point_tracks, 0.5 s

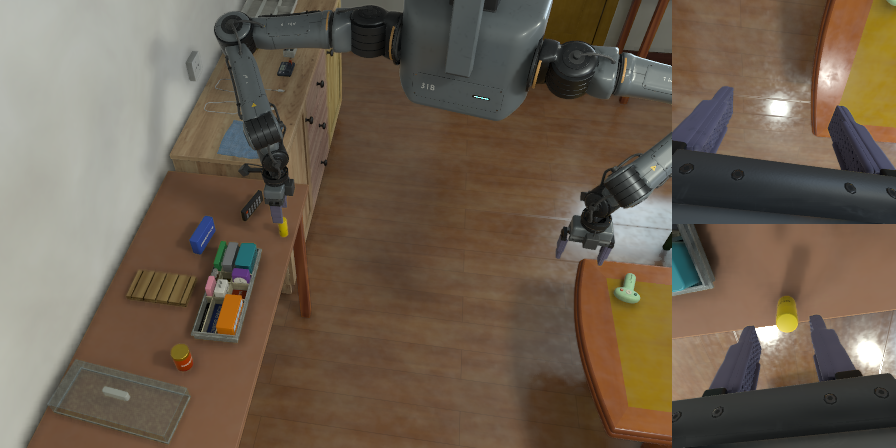R -156 -35 1656, 2 67 74, 12 -74 67, 50. L 636 82 1564, 2 67 74, 97 16 -17, 94. Base. Camera 1974, -2 -67 -74
0: (274.8, 178.7, 1.567)
1: (276.3, 219.5, 1.633)
2: (281.0, 201.3, 1.679)
10: (592.3, 223.7, 1.475)
11: (601.4, 258.2, 1.554)
12: (556.0, 250.6, 1.574)
base: (0.000, 0.000, 0.000)

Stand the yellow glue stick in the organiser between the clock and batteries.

0: (276.3, 181.0, 1.576)
1: (277.9, 221.4, 1.642)
2: (282.5, 203.2, 1.688)
10: (592.2, 223.8, 1.475)
11: (601.3, 258.3, 1.554)
12: (555.8, 250.7, 1.574)
